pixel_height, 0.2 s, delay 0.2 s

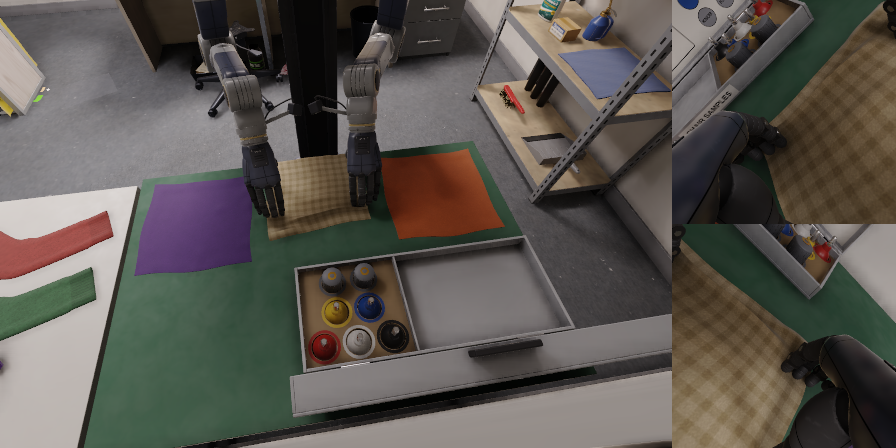R -153 624 476, -1 100 -2, 28 -2 -96, 84, tips 14 -3 125, 21 95 126, 4 96 125, -13 94 122, -27 92 108. L 42 624 507, 1 100 -1, -3 1 100, 85, tips 15 3 124, 21 -96 125, 4 -97 125, -12 -97 121, -28 -97 106. Base. Camera 638, -1 84 54, 100 1 0

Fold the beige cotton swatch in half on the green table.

R274196010500500500476t501514501i500493501m500495500r500495500l499499501 L354186010500500500499t500499500i500500500m500501501r500501500l500500500 B500500500
